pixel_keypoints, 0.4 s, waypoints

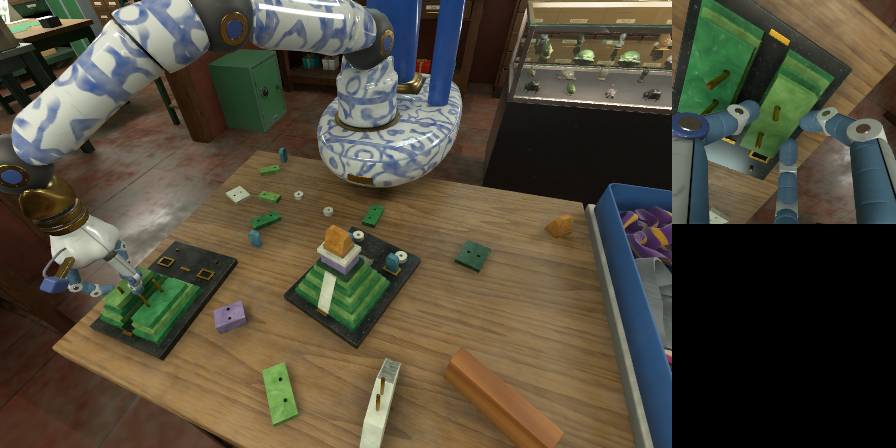R -386 107 576, 8 73 68, -93 -19 32, 35, tips 0 -33 146, 16 15 144, -16 15 144. Base. Camera 1318, -7 -72 -69

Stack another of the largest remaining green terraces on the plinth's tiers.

R248520508296593511282585502t500515495i494491497m506491497
